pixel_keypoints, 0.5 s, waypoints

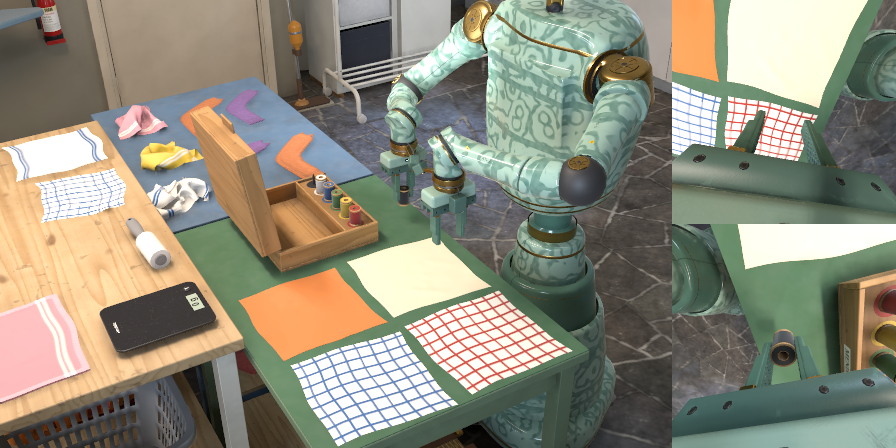R 173 -79 2182, 3 86 51, -89 26 -37, 29. L 245 22 1846, 6 85 53, 89 -29 36, 51. Base. Camera 1966, -5 -85 -52

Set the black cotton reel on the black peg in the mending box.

R552348490560409489545415491 L611443500 B500500500
